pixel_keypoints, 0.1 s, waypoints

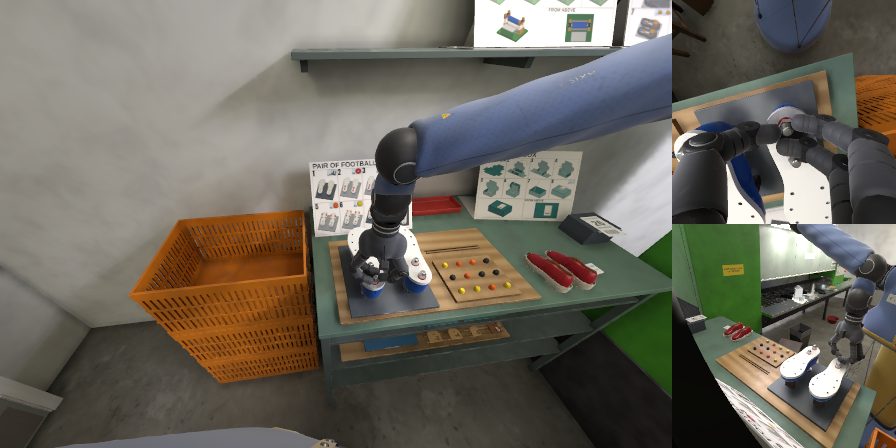R 110 150 613, 0 78 63, -98 -12 15, 2, tips 0 -15 158, 15 18 160, -15 2 156. Base. Camera 638, 0 -77 -64

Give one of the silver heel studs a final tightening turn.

R543534503541580505536579503t500511494i500487494m500498500 B500499500
